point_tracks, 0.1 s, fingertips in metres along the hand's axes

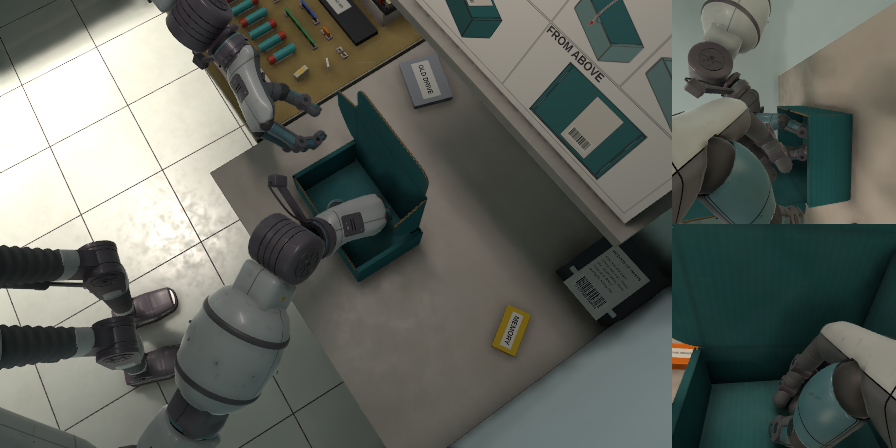R 36 -28 968, -1 -11 99, 99 -17 -1, 12, tips 21 42 153, 29 74 155, 6 75 155. L -44 -178 930, 83 19 52, -3 -92 38, 40, tips 21 -28 153, 30 -89 155, 5 -88 154. Base. Camera 934, -6 -33 -94
0: (357.9, 213.6, 0.849)
1: (345.8, 209.2, 0.968)
2: (362.7, 206.3, 0.968)
3 thumb: (0.021, 0.042, 0.153)
4 index: (0.029, 0.074, 0.155)
5 middle: (0.006, 0.075, 0.155)
10: (248.5, 102.5, 0.867)
11: (310.1, 109.0, 0.941)
12: (310.5, 137.7, 0.918)
13 thumb: (0.021, -0.028, 0.153)
14 index: (0.030, -0.089, 0.155)
15 middle: (0.005, -0.088, 0.154)
base: (0.000, 0.000, 0.000)

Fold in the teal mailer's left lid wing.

0: (358.9, 214.9, 0.856)
1: (344.8, 210.6, 0.975)
2: (364.6, 207.2, 0.975)
3 thumb: (0.021, 0.041, 0.153)
4 index: (0.030, 0.074, 0.155)
5 middle: (0.005, 0.085, 0.160)
10: (248.1, 91.1, 0.875)
11: (313.2, 102.0, 0.937)
12: (308.7, 131.3, 0.917)
14 index: (0.030, -0.088, 0.155)
